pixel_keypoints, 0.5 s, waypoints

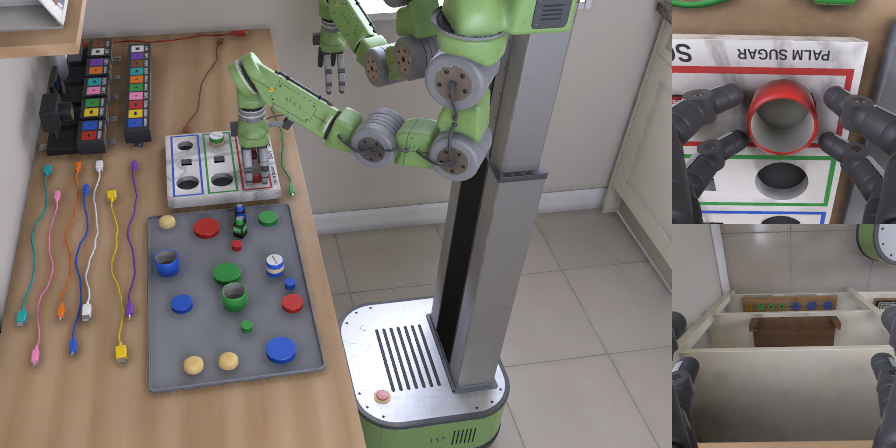R -15 -424 2239, -3 75 66, 17 65 -74, 126, tips 18 -74 147, 18 74 147, -18 74 147, -18 -74 147. L -187 -124 1811, -2 75 66, 17 65 -74, 53, tips 18 34 146, 18 -36 146, -18 -34 146, -18 34 146. Base. Camera 1157, 3 -75 -66

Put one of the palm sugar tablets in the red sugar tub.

R495221500490259500498298500 L411358465417438468409411465t500500500i500502500m500501500r500499500 B500500500
